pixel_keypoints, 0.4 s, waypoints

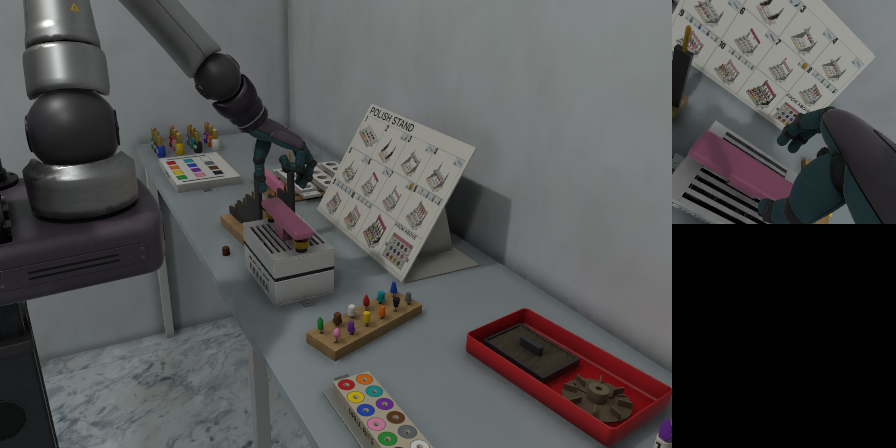R -101 -78 1143, -1 92 40, 90 -17 41, 60, tips 15 9 125, 24 84 125, 6 84 126, -10 41 66, -21 39 59. Base. Camera 599, 1 -92 -40

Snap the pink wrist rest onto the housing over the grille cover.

R441323488421423488464414490t500500500i500500500m500500500r500500500l500500500 B499500500
